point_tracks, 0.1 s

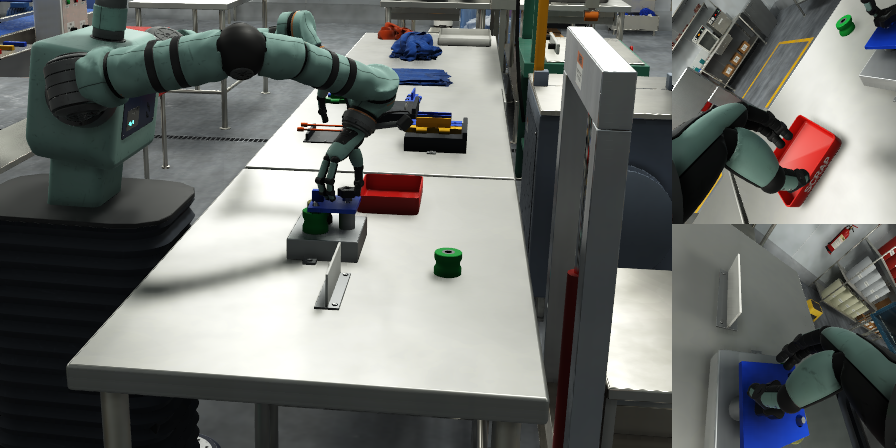R 10 -59 1784, 0 95 31, -74 20 -64, 40, tips 27 15 103, 20 68 105, 6 67 105. L 1 -219 2044, -1 95 31, -92 -13 36, 37, tips 13 -15 104, 20 -65 105, 5 -64 105. Base. Camera 603, 1 -95 -31
0: (340.8, 125.9, 1.747)
1: (352.8, 187.8, 1.803)
2: (328.4, 193.8, 1.765)
3: (0.027, 0.015, 0.103)
4: (0.020, 0.068, 0.105)
5: (0.006, 0.067, 0.105)
10: (336.2, 60.0, 2.007)
11: (323.0, 116.5, 2.055)
12: (348.4, 119.0, 2.034)
13: (0.013, -0.015, 0.104)
14: (0.020, -0.065, 0.105)
15: (0.005, -0.064, 0.105)
base: (0.000, 0.000, 0.000)

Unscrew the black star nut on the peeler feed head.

0: (339.8, 124.7, 1.759)
1: (354.6, 186.1, 1.817)
2: (323.2, 192.4, 1.774)
3: (0.020, 0.001, 0.104)
10: (336.0, 59.8, 2.008)
11: (322.7, 116.4, 2.056)
12: (348.4, 118.8, 2.034)
13: (0.013, -0.014, 0.104)
14: (0.020, -0.064, 0.105)
